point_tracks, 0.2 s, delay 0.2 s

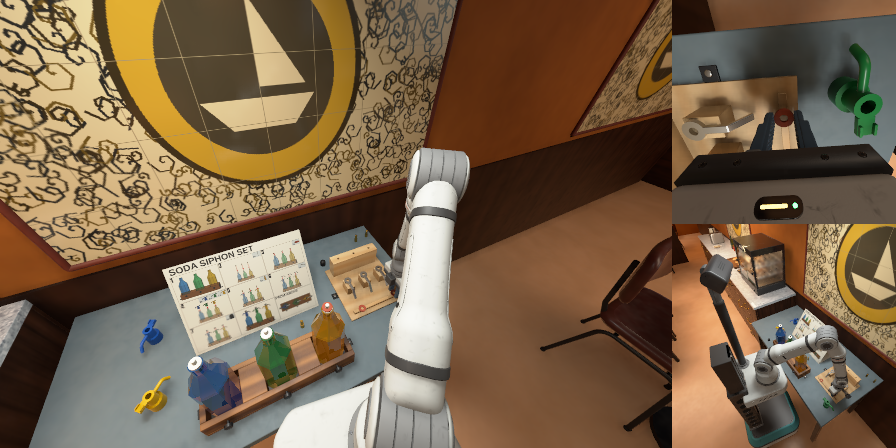R 219 253 930, 0 76 66, 43 59 -68, 26. Base. Camera 1578, 0 -76 -65
0: (398.7, 270.1, 0.852)
1: (389.8, 285.6, 0.946)
2: (397.0, 295.1, 0.915)
base: (0.000, 0.000, 0.000)

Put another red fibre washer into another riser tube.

0: (392.5, 261.7, 0.803)
1: (384.5, 279.9, 0.894)
2: (390.3, 287.5, 0.869)
